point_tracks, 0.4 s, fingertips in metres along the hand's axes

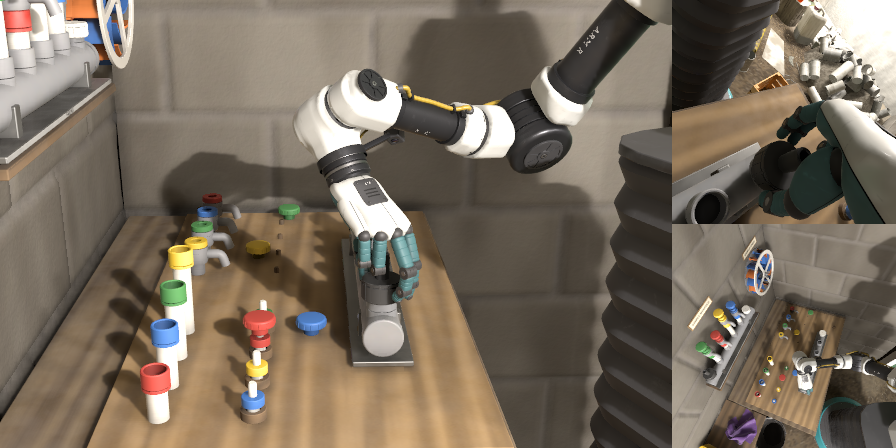R 62 74 1105, 0 94 33, 59 27 -76, 59, tips 15 9 125, 24 84 126, 7 84 125, -10 40 66, -22 39 60. Base. Camera 552, 0 -94 -33
0: (384.5, 191.9, 1.065)
1: (363.9, 270.8, 1.135)
2: (402.8, 290.2, 1.075)
3 thumb: (0.015, 0.009, 0.125)
4 index: (0.024, 0.084, 0.126)
5 middle: (0.007, 0.084, 0.125)
6 ring: (-0.010, 0.040, 0.066)
7 little: (-0.022, 0.039, 0.060)
base: (0.000, 0.000, 0.000)

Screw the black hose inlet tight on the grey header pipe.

0: (384.6, 191.9, 1.065)
1: (367.4, 272.4, 1.130)
2: (399.2, 288.3, 1.080)
3 thumb: (0.015, 0.016, 0.125)
4 index: (0.024, 0.075, 0.126)
5 middle: (0.006, 0.075, 0.125)
6 ring: (-0.010, 0.041, 0.065)
7 little: (-0.021, 0.039, 0.060)
